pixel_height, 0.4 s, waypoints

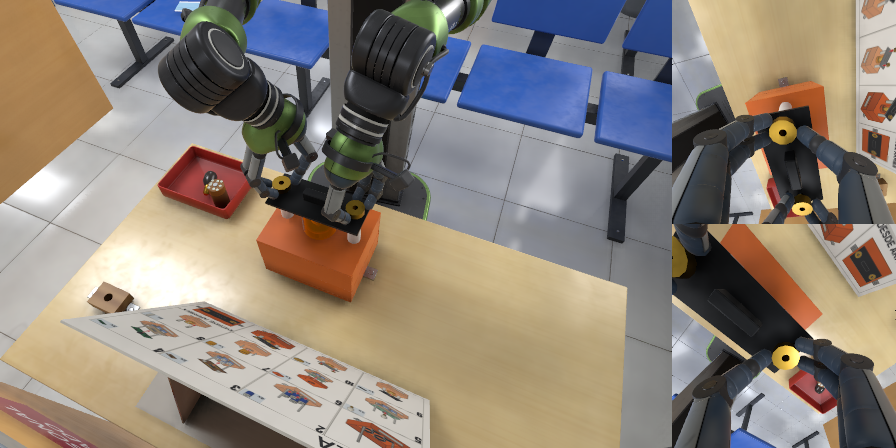R -95 502 430, -3 100 -1, -89 -3 -45, 25, tips 0 -21 145, 12 21 147, -12 21 147. L 19 501 378, 3 100 3, -66 4 -75, 26, tips 0 22 145, 12 -21 146, -12 -21 147. Base. Camera 693, -1 82 57, 100 2 0

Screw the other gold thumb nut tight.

R281181191500573500479t500525488i500481493m500480492 L353205192500573500479t500481492i500516494m500516494 B500500500
